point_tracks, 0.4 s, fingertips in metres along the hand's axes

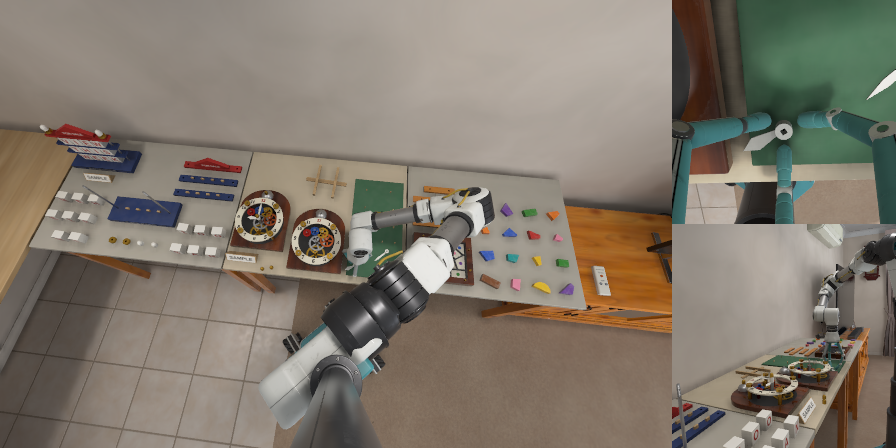R 83 176 1236, 0 39 92, 79 57 -24, 30, tips 0 -21 200, 19 11 199, -19 11 200. Base. Head -39 67. Camera 1229, 0 -39 -92
0: (356.2, 256.0, 1.125)
1: (349.7, 260.4, 1.242)
2: (359.1, 267.5, 1.230)
3 thumb: (0.000, -0.021, 0.200)
4 index: (0.019, 0.011, 0.199)
5 middle: (-0.019, 0.011, 0.200)
base: (0.000, 0.000, 0.000)
head: (-0.674, 1.170)

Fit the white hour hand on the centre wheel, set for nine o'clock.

0: (356.1, 256.0, 1.125)
1: (350.5, 261.1, 1.241)
2: (358.1, 266.8, 1.231)
3 thumb: (0.000, -0.016, 0.200)
4 index: (0.015, 0.009, 0.199)
5 middle: (-0.014, 0.008, 0.200)
